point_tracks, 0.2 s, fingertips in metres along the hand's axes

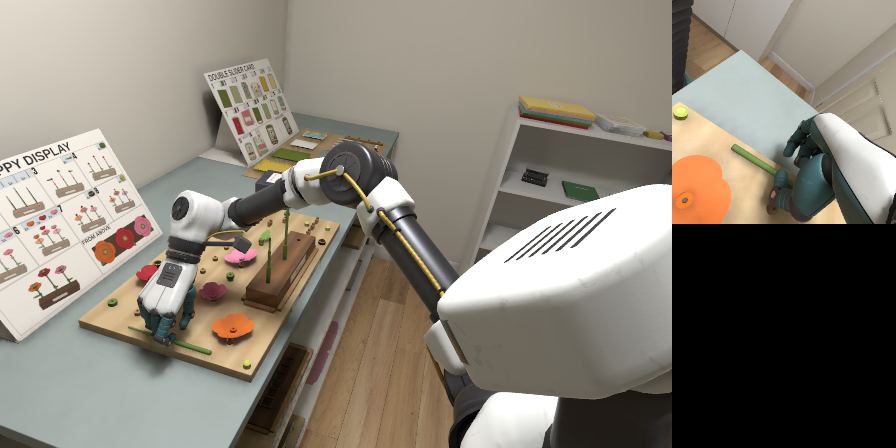R -287 200 746, -11 87 49, -27 45 -85, 8, tips 17 30 107, 18 63 108, 6 44 75, -10 40 67, -21 39 59. Base. Camera 618, 11 -87 -49
0: (170.8, 280.7, 0.688)
1: (180.8, 328.5, 0.759)
2: (171.5, 339.0, 0.734)
3 thumb: (0.017, 0.030, 0.107)
4 index: (0.018, 0.063, 0.108)
5 middle: (0.006, 0.044, 0.075)
6 ring: (-0.010, 0.040, 0.067)
7 little: (-0.021, 0.039, 0.059)
base: (0.000, 0.000, 0.000)

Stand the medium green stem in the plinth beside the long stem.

0: (170.5, 280.3, 0.689)
1: (180.5, 328.0, 0.759)
2: (171.1, 338.6, 0.735)
3 thumb: (0.017, 0.030, 0.106)
